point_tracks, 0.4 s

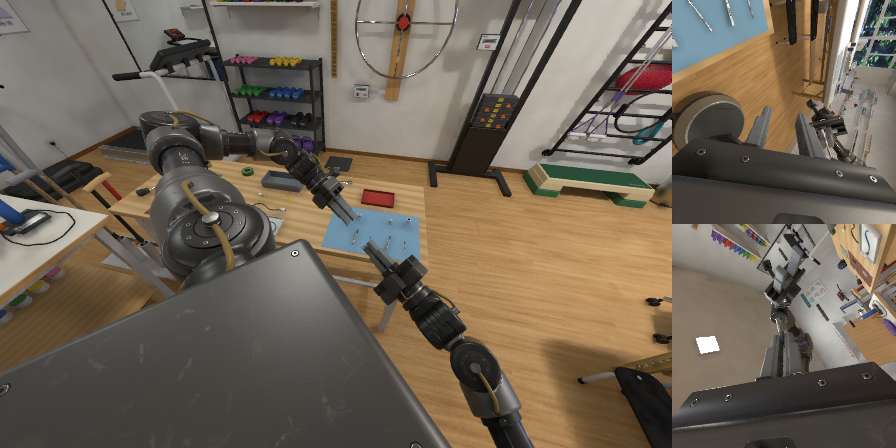R 81 56 527, -62 -70 35, -54 70 46, 5. L 40 -18 662, 68 73 6, 35 -25 -90, 34. Camera 682, 0 -69 -72
0: (406.7, 287.9, 0.485)
1: (372.8, 243.3, 0.521)
2: (366.2, 250.3, 0.533)
10: (320.8, 186.6, 0.655)
11: (352.3, 214.1, 0.637)
12: (344.9, 219.2, 0.686)

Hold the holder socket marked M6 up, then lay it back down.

0: (418.2, 305.4, 0.471)
1: (391.3, 254.7, 0.524)
2: (384.1, 259.3, 0.529)
10: (317.0, 191.9, 0.730)
11: (346.6, 215.2, 0.735)
12: (343.1, 212.8, 0.787)
